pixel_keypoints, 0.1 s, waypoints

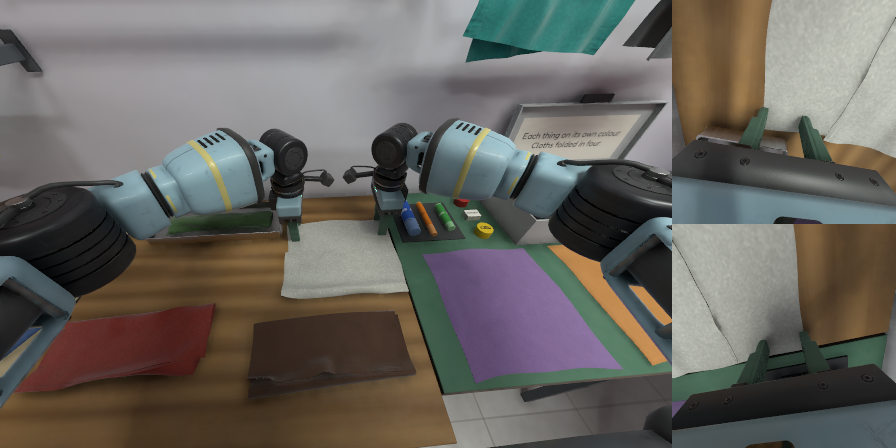R 114 -2 584, 0 71 70, -6 -70 71, 43. L -101 13 574, -1 71 70, 8 70 -71, 44. Base. Head -5 45. Camera 1210, 0 -71 -71

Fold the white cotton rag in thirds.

R550440506545512502541486503 L453449503459521503460494503 B500500500
